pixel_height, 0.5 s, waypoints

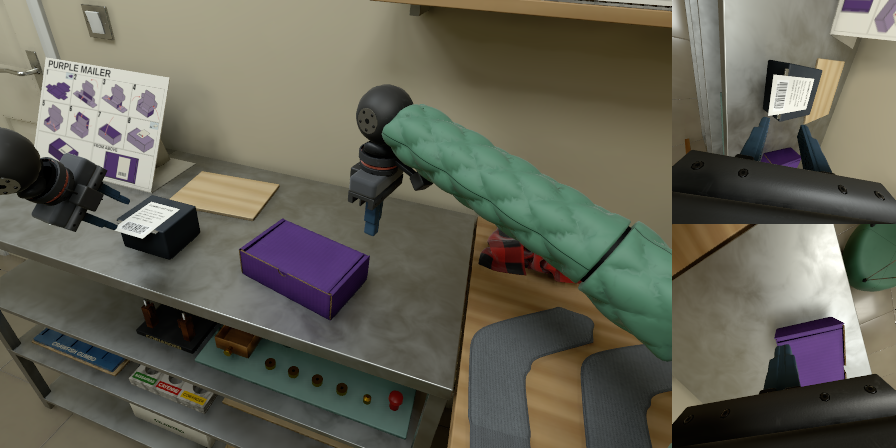R 84 414 587, 0 100 0, -54 0 -84, 0. L -382 413 604, 25 76 60, 31 -65 70, 40. Base. Camera 563, 3 57 82, 100 -5 0

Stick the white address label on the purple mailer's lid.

R371227147500500500501 L100209150513497493500 B500500500
